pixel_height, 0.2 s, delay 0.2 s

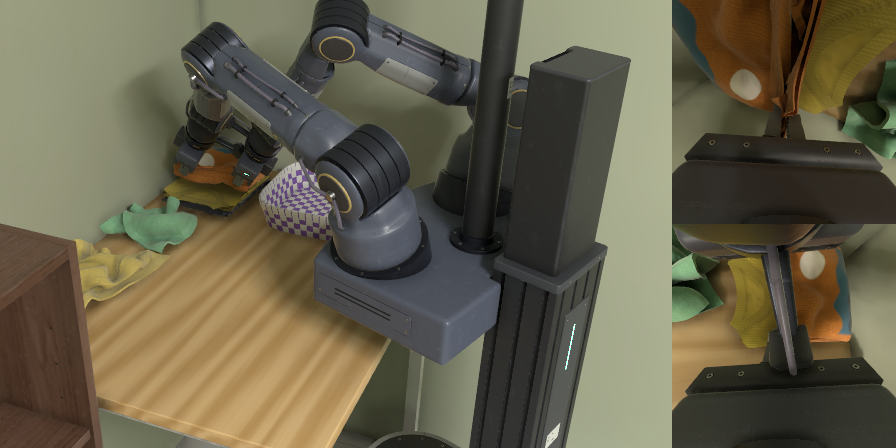R -185 789 1660, -39 77 51, 33 -40 85, 7. L -309 790 1708, -35 79 50, -33 39 -86, 7. Base. Camera 866, 1 48 88, 100 -3 0

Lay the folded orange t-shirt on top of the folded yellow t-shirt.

R240176079479500509540 L186165078480500507540 B500500500
